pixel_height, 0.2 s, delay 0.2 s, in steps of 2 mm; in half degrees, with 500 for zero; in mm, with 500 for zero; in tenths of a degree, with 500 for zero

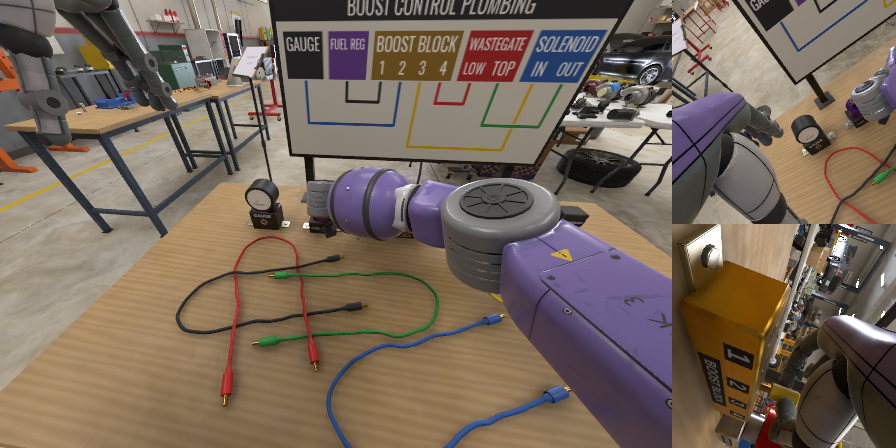R 179 314 429, 92 30 -27, 28 0 96, 1, tips 17 35 106, 22 58 109, 6 45 62, -10 44 55. L -202 49 230, 0 100 0, -10 0 -100, 96, tips 15 12 123, 21 -106 124, 4 -106 125, -13 -107 122. Base. Camera 1229, 0 63 78, 100 0 0

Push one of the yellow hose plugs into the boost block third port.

R410213457499500500499t502513493i500485490m500500500r500500500 L118109590 B500500500
